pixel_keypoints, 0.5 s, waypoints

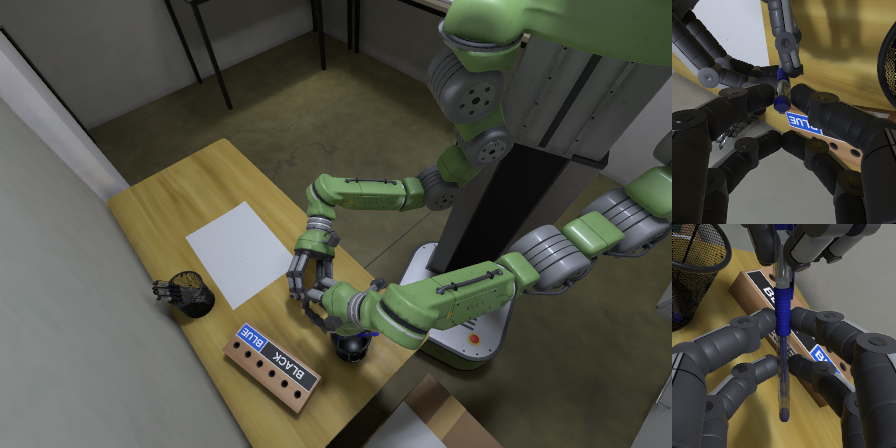R -66 162 735, -16 95 -27, -80 -28 -52, 4, tips 18 -10 147, 18 10 147, -18 9 146, -18 -10 146. L -43 166 671, -56 14 82, 43 89 14, 8, tips 18 10 147, 18 -13 147, -18 -8 146, -18 5 146. Base. Camera 805, -4 -58 -82

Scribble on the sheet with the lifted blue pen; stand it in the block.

R479529500473607498466604502t500515493i500478489m500479489r500519491 L511625511478624509475612510t500478488i500532482m500530481r500470480 B500500500
